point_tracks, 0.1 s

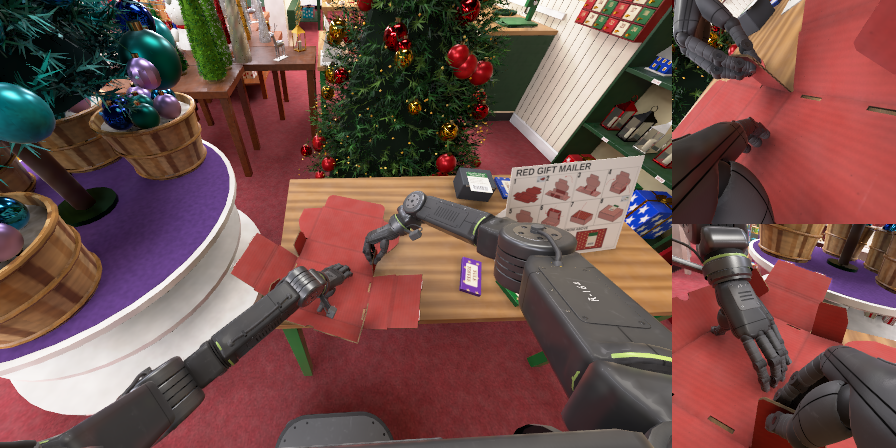R 111 107 733, -7 91 40, -97 -16 18, 0, tips 14 36 104, 18 45 105, 6 44 104, -10 44 102, -23 43 92. L -1 201 739, 2 65 76, -62 60 -50, 81, tips 13 32 89, 18 -110 90, 3 -111 91, -11 -111 87, -26 -105 71. Base. Head -3 49. Camera 688, 0 -66 -75
0: (378.8, 222.0, 0.684)
1: (376.4, 260.2, 0.731)
2: (369.5, 258.9, 0.735)
3: (0.014, 0.036, 0.104)
4: (0.018, 0.045, 0.105)
5: (0.006, 0.044, 0.104)
6: (-0.010, 0.044, 0.102)
7: (-0.023, 0.043, 0.092)
10: (333.5, 270.7, 0.648)
11: (323.6, 304.6, 0.714)
12: (344.8, 279.2, 0.764)
13: (0.013, 0.032, 0.089)
14: (0.018, -0.110, 0.090)
15: (0.003, -0.111, 0.091)
16: (-0.011, -0.111, 0.087)
17: (-0.026, -0.105, 0.071)
base: (0.000, 0.000, 0.000)
head: (-0.048, 0.850)

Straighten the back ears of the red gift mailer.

0: (378.3, 227.6, 0.659)
1: (376.3, 262.8, 0.723)
2: (369.4, 261.4, 0.726)
3: (0.019, 0.074, 0.076)
4: (0.015, 0.021, 0.091)
5: (0.004, 0.034, 0.098)
6: (-0.010, 0.037, 0.099)
7: (-0.022, 0.040, 0.091)
10: (333.7, 270.9, 0.648)
11: (323.7, 304.7, 0.714)
12: (344.9, 279.3, 0.764)
16: (-0.011, -0.111, 0.088)
17: (-0.026, -0.105, 0.069)
